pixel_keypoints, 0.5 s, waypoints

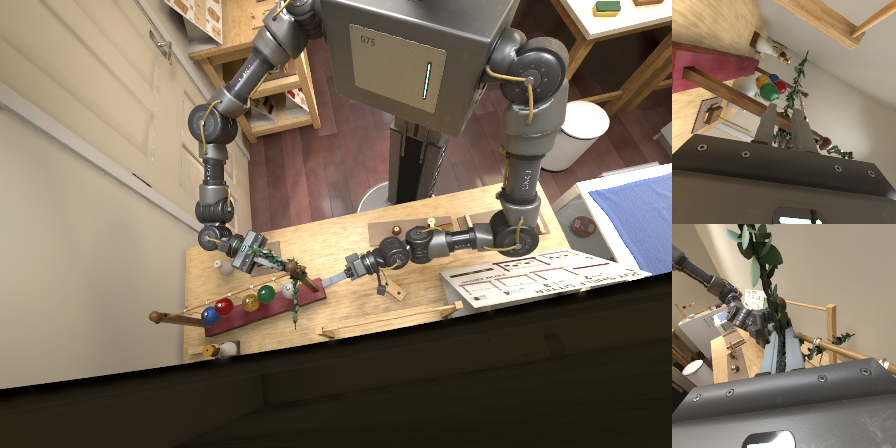R -152 111 866, 92 34 -19, -39 88 -27, 7. L -25 169 914, -90 42 9, -15 -11 -98, 22. Base. Camera 1104, -14 -37 -92

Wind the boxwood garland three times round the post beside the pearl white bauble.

R406535500445555499442563501 L526565499491603493493598494 B500500500
